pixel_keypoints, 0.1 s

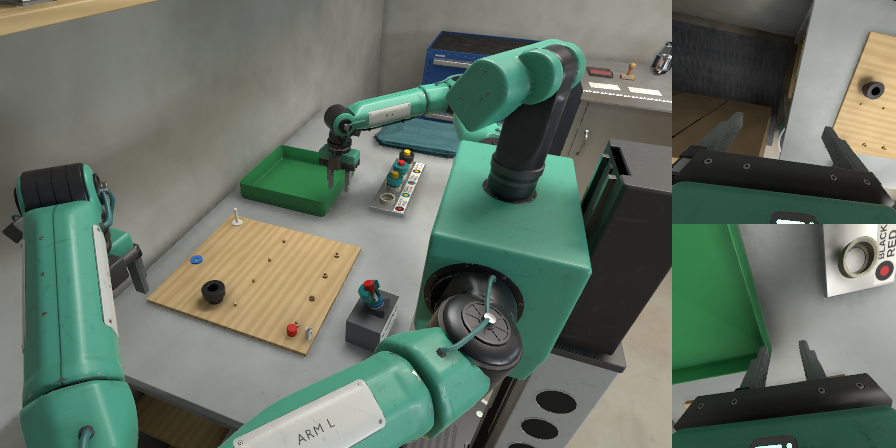R 10 -115 1262, 0 80 60, 92 23 -30, 41. L -335 133 626, -3 80 60, 35 -55 75, 110. Camera 767, 2 -80 -60

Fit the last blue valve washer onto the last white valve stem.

R486395479477446480496453480 L251540499308587500242680500
